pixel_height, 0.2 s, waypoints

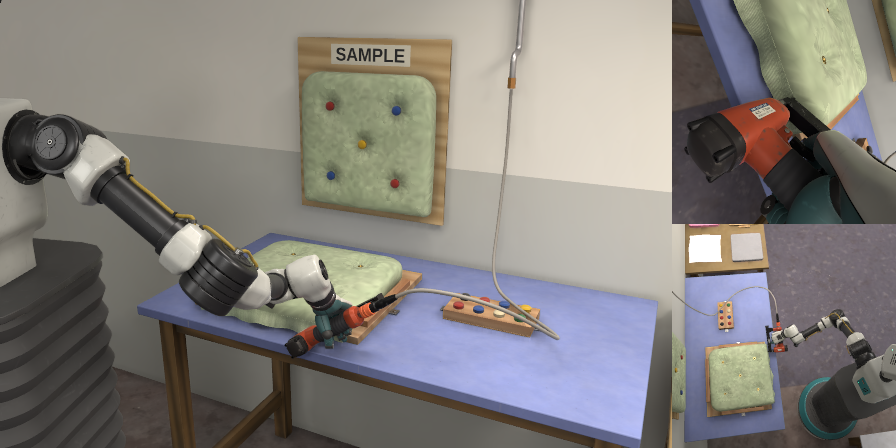R 3 726 1276, 34 92 -21, 12 18 98, 22, tips 26 40 91, 13 112 121, 6 42 84, -11 43 78, -25 43 61. Base. Camera 749, 0 32 95, 100 1 0

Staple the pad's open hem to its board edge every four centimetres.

R340343028499507499485t492507489i500502499m501496486r501498478l505490503 B500500500
